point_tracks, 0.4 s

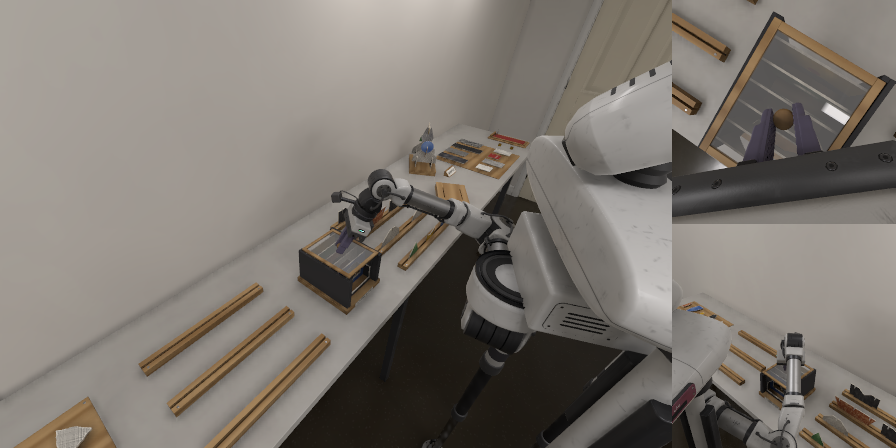R 13 65 927, -47 74 48, -7 -57 82, 21. Base. Camera 753, 3 -80 -60
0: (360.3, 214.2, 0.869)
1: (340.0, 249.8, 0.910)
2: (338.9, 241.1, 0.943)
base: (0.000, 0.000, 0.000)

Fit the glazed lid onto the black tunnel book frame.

0: (360.6, 215.6, 0.871)
1: (339.9, 248.3, 0.922)
2: (339.3, 243.8, 0.938)
